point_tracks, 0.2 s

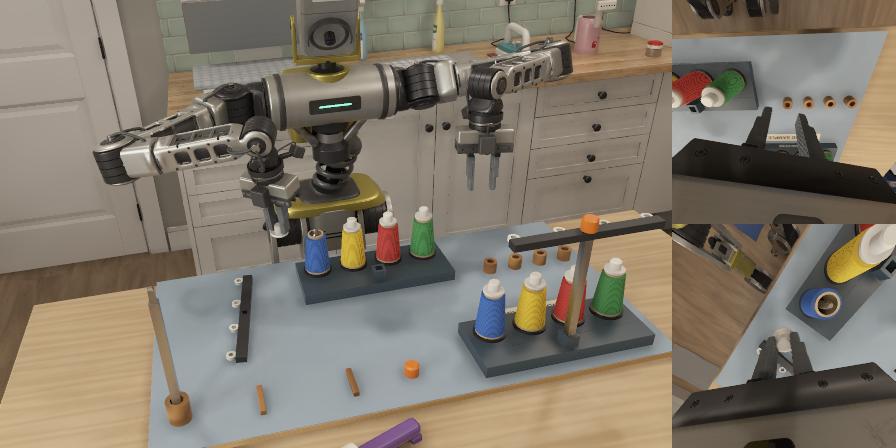R -117 2 1255, 12 78 61, 87 21 -44, 19. L 305 -85 1285, 4 91 41, 100 -2 -5, 34. Base. Camera 1652, -4 -87 -50
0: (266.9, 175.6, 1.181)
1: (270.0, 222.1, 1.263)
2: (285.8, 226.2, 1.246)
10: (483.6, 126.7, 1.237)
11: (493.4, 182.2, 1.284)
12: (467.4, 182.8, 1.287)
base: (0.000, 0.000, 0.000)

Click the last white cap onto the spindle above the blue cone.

0: (283.8, 164.9, 1.170)
1: (290.3, 213.7, 1.248)
2: (298.4, 215.9, 1.238)
10: (483.7, 126.5, 1.236)
11: (493.4, 182.1, 1.284)
12: (467.5, 182.7, 1.287)
